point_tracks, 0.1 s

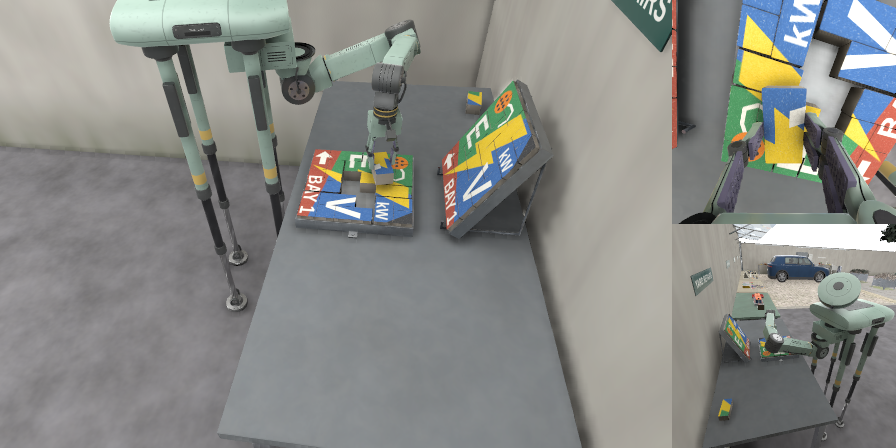R 132 -187 1239, 1 71 71, -99 11 -9, 51. Base. Camera 858, -2 -71 -71
0: (383.5, 121.6, 1.154)
1: (392.8, 157.0, 1.242)
2: (368.7, 159.2, 1.236)
base: (0.000, 0.000, 0.000)

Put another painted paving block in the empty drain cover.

0: (375.4, 131.5, 1.121)
1: (384.5, 168.4, 1.204)
2: (362.0, 168.3, 1.206)
